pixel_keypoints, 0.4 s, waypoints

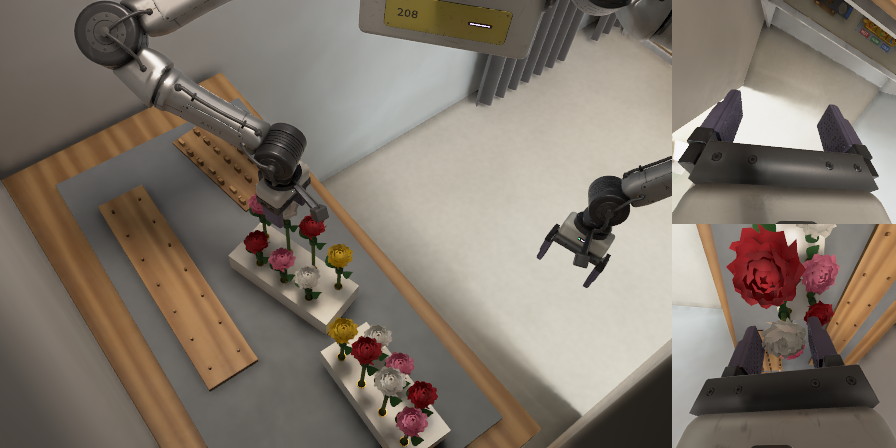R -97 -31 1276, -2 53 85, -60 67 -44, 55. L 470 83 1351, -23 73 65, -79 -53 31, 94. Base. Camera 2131, 2 -54 -84

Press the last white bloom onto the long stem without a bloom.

R436399463452439467426478466 L756495500 B500500500
